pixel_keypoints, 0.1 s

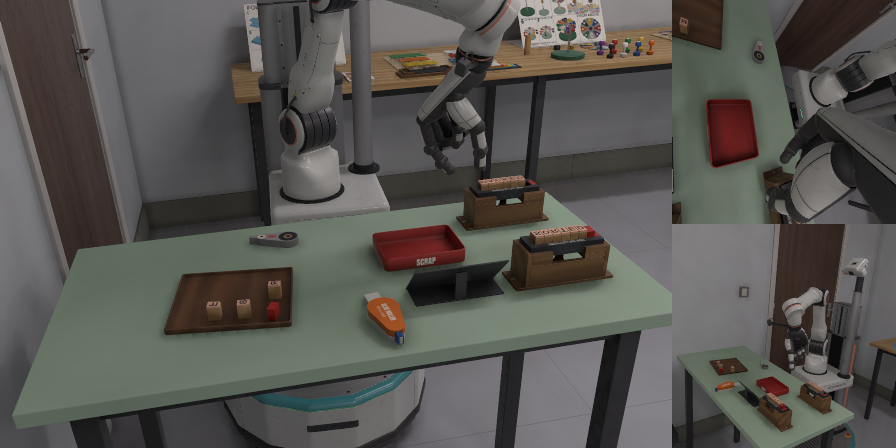R 245 -116 1200, 39 85 34, -73 6 68, 25, tips 22 34 177, 22 99 178, 9 62 105, -14 57 94, -30 55 84. Camera 610, -5 -89 -45

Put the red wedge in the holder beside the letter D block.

R591329487621412490602418483t500499500i500500500m500500500r500501500l500500500
